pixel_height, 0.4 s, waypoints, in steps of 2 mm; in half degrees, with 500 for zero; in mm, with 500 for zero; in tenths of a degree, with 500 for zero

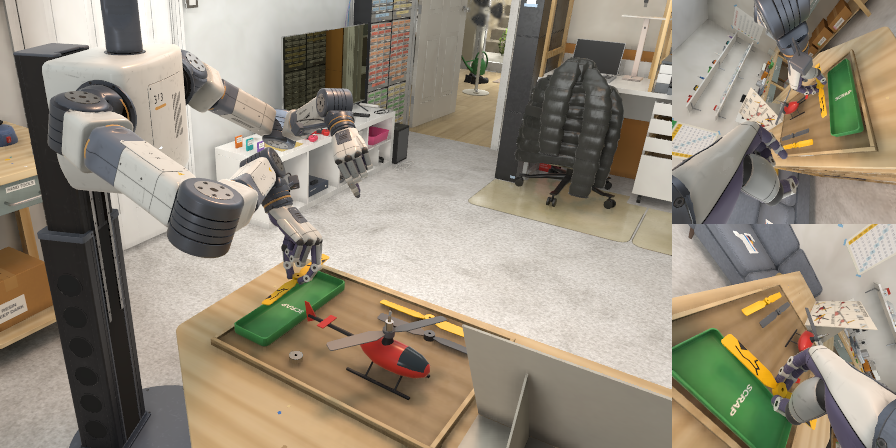R -60 599 1036, -13 96 -25, 89 0 -46, 14, tips 16 32 124, 24 62 125, 6 61 125, -10 43 56, -22 42 51. L 60 501 1255, 38 91 -19, 5 19 98, 16, tips 15 -25 124, 15 -69 125, 7 -43 73, -10 -41 65, -21 -39 59. Base. Camera 1521, 1 42 91, 100 -3 0

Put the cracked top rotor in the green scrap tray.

R290280448499513501486t501512496i499495498m500493497r500499500l501499500 L355189510500500500501t500501500i500500500m500500500r500500499l500500500 B500500500
